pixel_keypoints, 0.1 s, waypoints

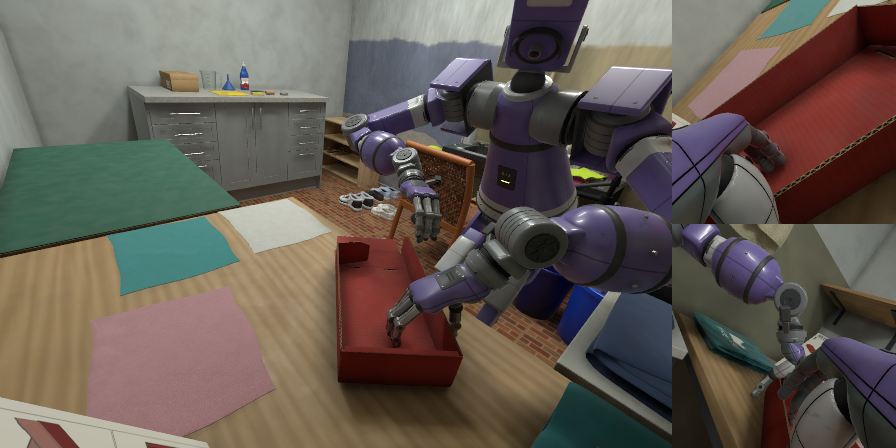R 197 25 683, -6 99 -14, 6 -13 -99, 55, tips 15 12 125, 21 82 125, 4 82 125, -12 82 121. L 148 178 523, -6 88 46, 100 4 5, 85, tips 15 3 124, 21 -97 125, 4 -98 125, -13 -97 122. Base. Camera 406, 8 -88 -46

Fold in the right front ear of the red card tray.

R586445506581525501591521511t499500500r500500500 L599575506618659506555659508t500499500i500499500m500498501r500500500 B500500500
